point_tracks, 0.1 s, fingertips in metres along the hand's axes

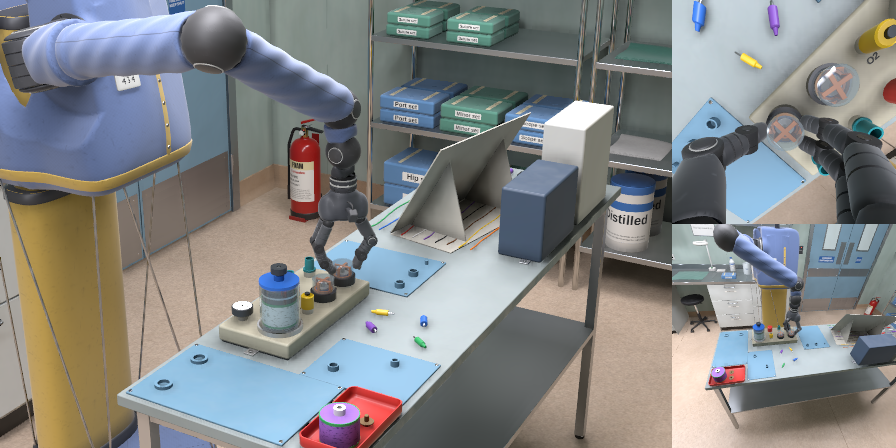R 16 85 2412, 0 92 39, -98 8 -20, 39, tips 0 -31 176, 15 30 178, -15 30 178. Base. Camera 1052, 0 -92 -38
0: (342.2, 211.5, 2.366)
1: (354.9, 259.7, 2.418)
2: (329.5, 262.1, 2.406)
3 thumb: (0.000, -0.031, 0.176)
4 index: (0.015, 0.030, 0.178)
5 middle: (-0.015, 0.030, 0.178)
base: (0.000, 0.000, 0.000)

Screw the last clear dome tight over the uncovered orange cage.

0: (342.1, 211.7, 2.365)
1: (351.7, 262.1, 2.406)
2: (332.7, 260.2, 2.416)
3 thumb: (0.000, -0.010, 0.169)
4 index: (0.015, 0.014, 0.173)
5 middle: (-0.015, 0.013, 0.173)
